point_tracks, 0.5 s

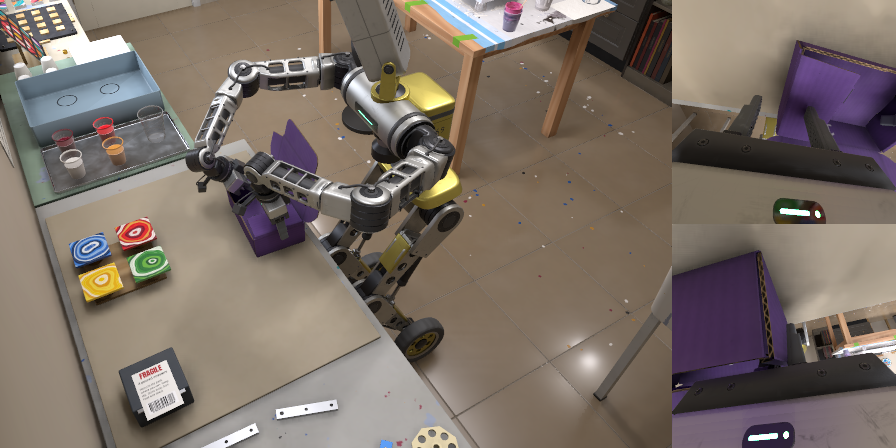R -232 -107 1692, 60 30 74, -43 -65 62, 9. L -148 5 1506, 13 64 76, -44 -65 62, 60. Base. Camera 1196, 0 -69 -72
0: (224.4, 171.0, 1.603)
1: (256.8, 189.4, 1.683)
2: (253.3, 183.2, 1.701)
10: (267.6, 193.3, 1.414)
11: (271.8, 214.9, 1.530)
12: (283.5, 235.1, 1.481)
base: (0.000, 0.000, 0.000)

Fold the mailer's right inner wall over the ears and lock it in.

0: (224.4, 171.1, 1.603)
1: (256.3, 188.5, 1.685)
2: (253.9, 184.3, 1.698)
10: (256.6, 209.2, 1.452)
11: (277.4, 224.1, 1.562)
12: (284.6, 236.8, 1.531)
